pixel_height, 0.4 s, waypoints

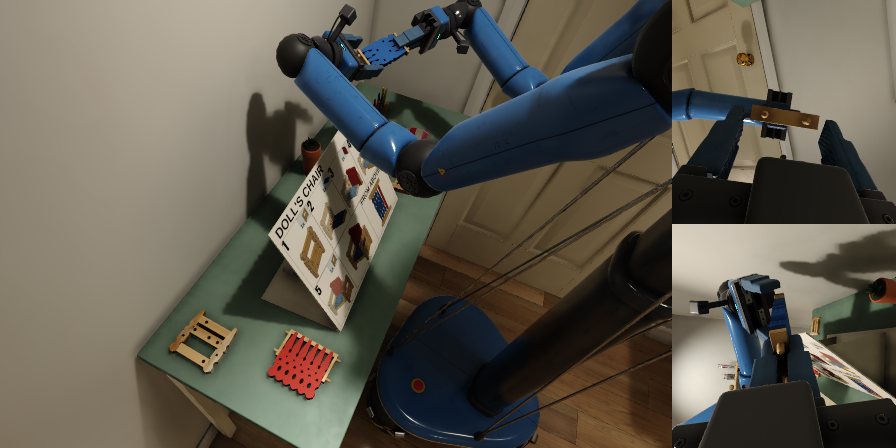R 176 443 892, -81 14 -56, -10 92 37, 12. L 96 444 832, 66 33 68, -57 -36 73, 74. Base. Camera 784, 5 79 62, 100 -6 0

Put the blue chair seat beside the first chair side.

R397046337499500495488 L357056350500500500500 B500500500
